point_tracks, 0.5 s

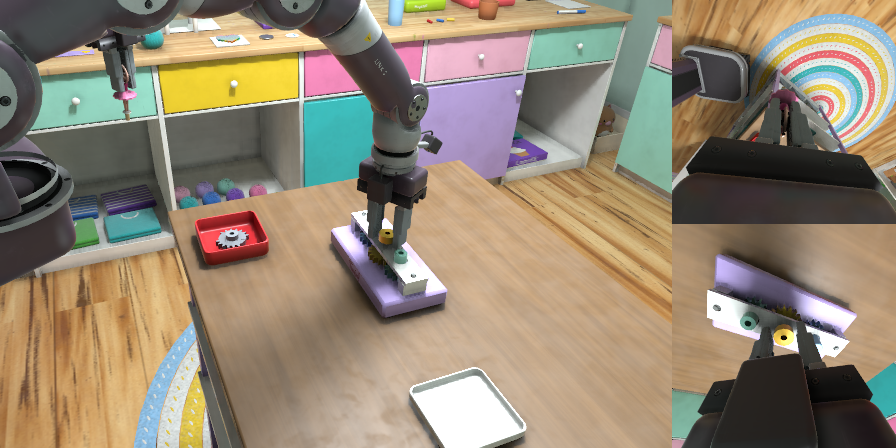R 82 15 934, -3 84 54, -81 -34 48, 35. L -400 -266 1096, -2 84 54, 61 -42 67, 14. Base. Camera 594, 3 -84 -54
0: (392.5, 165.7, 0.869)
1: (401.1, 238.7, 0.921)
2: (371.9, 226.7, 0.947)
10: (110.4, 15.7, 1.031)
11: (130.1, 79.3, 1.108)
12: (114.5, 84.0, 1.085)
base: (0.000, 0.000, 0.000)

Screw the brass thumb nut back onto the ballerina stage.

0: (393.2, 164.8, 0.869)
1: (401.9, 229.3, 0.942)
2: (370.6, 234.9, 0.925)
10: (110.3, 15.7, 1.031)
11: (128.8, 79.7, 1.106)
12: (115.8, 83.6, 1.087)
